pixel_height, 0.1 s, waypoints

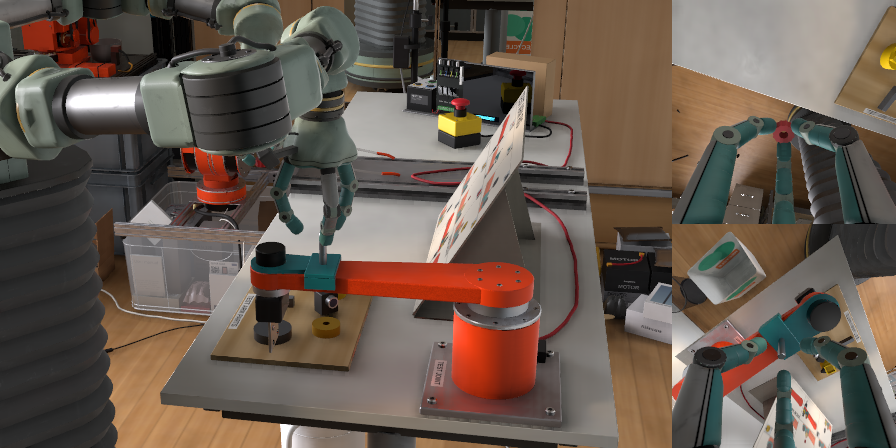R -25 498 1215, -2 100 1, -27 -1 96, 44, tips 0 -31 147, 26 15 147, -25 14 147. L -132 553 1664, 0 100 0, 63 0 -78, 21, tips 0 18 146, 16 -9 146, -16 -9 146. Base. Camera 723, 0 38 93, 100 1 0

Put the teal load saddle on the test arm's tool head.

R314219229499449499525t500489500i511507500m488507500 L261156169500500500485t500493497i491506496m510505495
